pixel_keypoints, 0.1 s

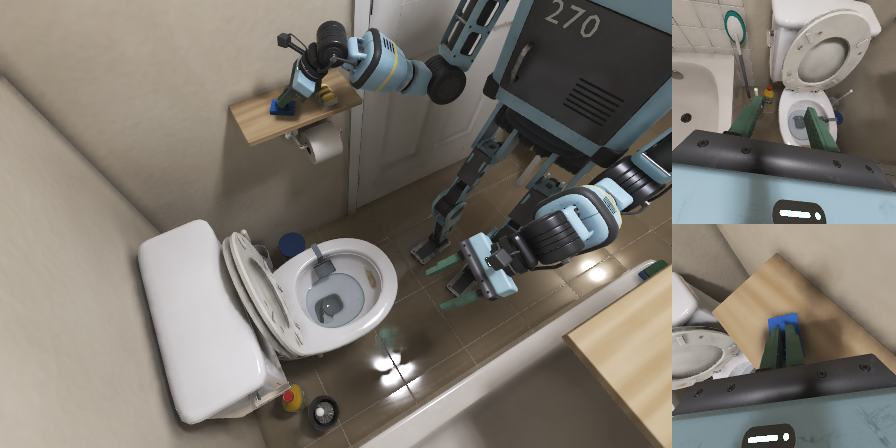R -142 -327 876, -64 34 69, 7 -87 49, 7. L 202 125 642, -74 49 46, -25 -84 49, 60. Base. Camera 1505, -1 -50 -87

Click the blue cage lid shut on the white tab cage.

R472271500445318502447311498 B500500500
